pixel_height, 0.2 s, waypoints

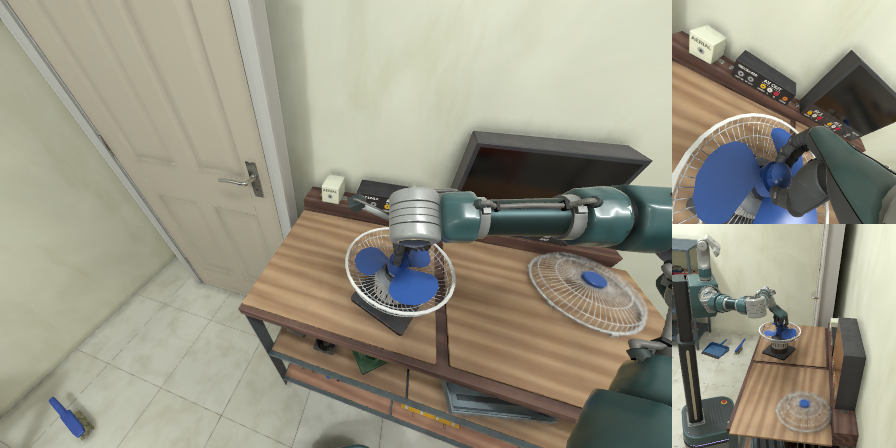R 150 404 342, -2 100 1, 53 0 85, 27, tips 14 23 124, 24 65 125, 6 66 126, -10 42 56, -22 42 51. Base. Camera 594, 0 67 74, 100 0 0

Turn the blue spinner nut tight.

R400253190499552499485t503516496i499495499m500493498r500500500l501499500 B500500500
